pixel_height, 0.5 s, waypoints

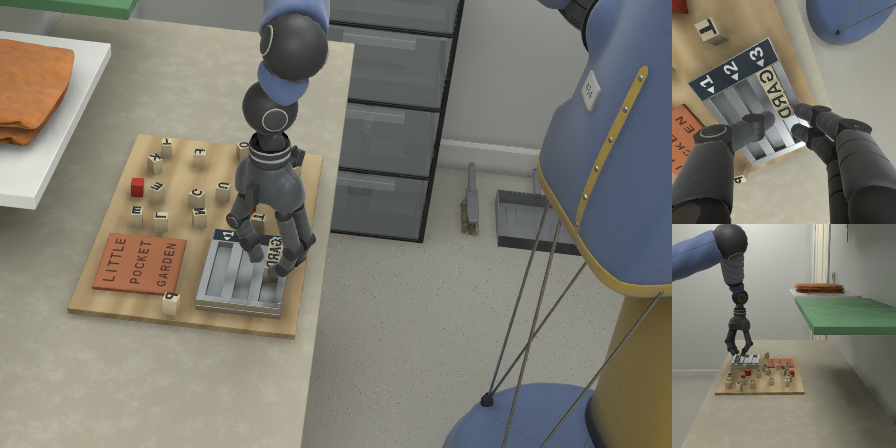R -8 1078 1319, 4 100 -1, 83 -4 -56, 22, tips 0 -23 176, 15 22 178, -15 21 178. Base. Camera 1148, 5 61 79, 100 -9 0

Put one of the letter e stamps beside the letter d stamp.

R272237085498445501501t500500500i500501500m500501500 B500500500
